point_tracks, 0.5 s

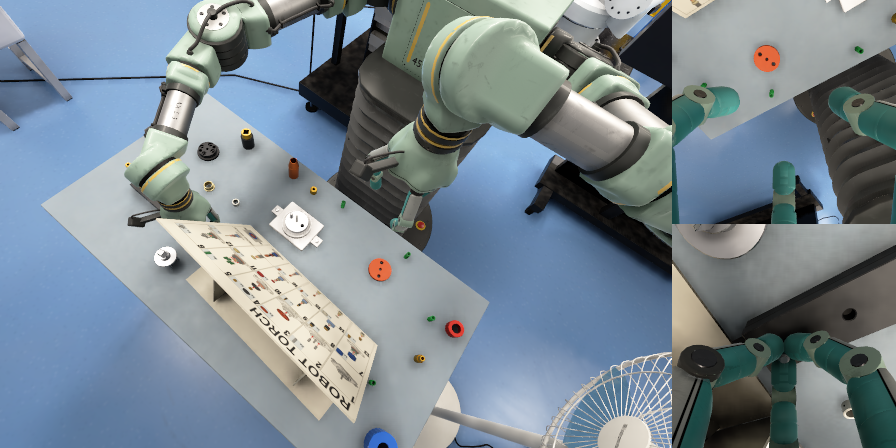R -315 20 729, -9 44 89, 12 -88 45, 3, tips 0 -9 146, 8 4 146, -9 5 146. L 99 -41 496, -12 42 90, -78 -60 18, 68, tips 0 42 147, 36 -21 147, -36 -21 147. Base. Camera 744, 12 -42 -90
0: (182.0, 206.2, 0.622)
1: (198.4, 235.9, 0.724)
2: (201.5, 227.1, 0.735)
3: (0.000, -0.009, 0.146)
4: (0.008, 0.004, 0.146)
5: (-0.009, 0.005, 0.146)
10: (426.4, 149.7, 0.387)
11: (375.3, 181.2, 0.503)
12: (420.4, 213.7, 0.488)
13: (0.000, 0.042, 0.147)
14: (0.036, -0.021, 0.147)
15: (-0.036, -0.021, 0.147)
base: (0.000, 0.000, 0.000)

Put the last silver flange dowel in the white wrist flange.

0: (171.0, 189.4, 0.579)
1: (191.0, 222.8, 0.682)
2: (193.1, 214.7, 0.691)
3: (0.000, -0.001, 0.142)
4: (-0.002, -0.001, 0.141)
5: (0.001, 0.000, 0.140)
10: (426.4, 149.8, 0.387)
11: (375.3, 181.3, 0.503)
12: (420.5, 213.8, 0.488)
13: (0.000, 0.042, 0.146)
14: (0.037, -0.021, 0.147)
